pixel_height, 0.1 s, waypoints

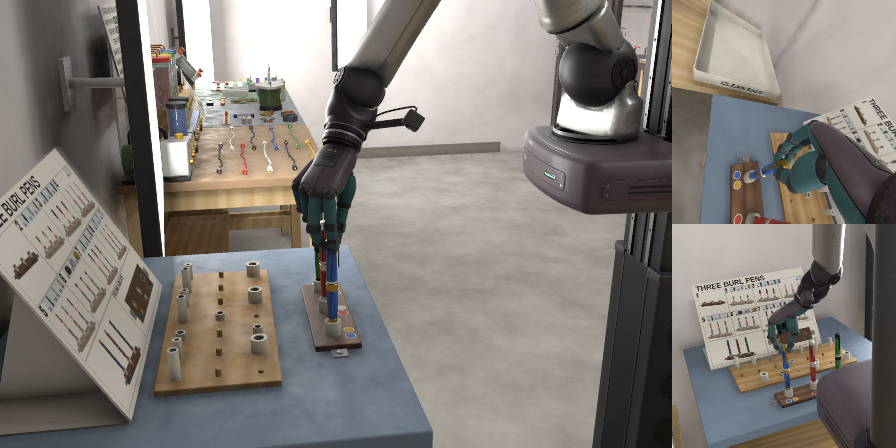R -10 351 965, -1 100 -1, -47 -1 -88, 5, tips 15 37 124, 24 56 125, 6 58 125, -10 43 56, -22 41 51. Base. Camera 514, 0 32 95, 100 1 0

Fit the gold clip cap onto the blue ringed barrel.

R332240161500500500495t500502499i499499499m500499499r500500500l501500501 B501500500
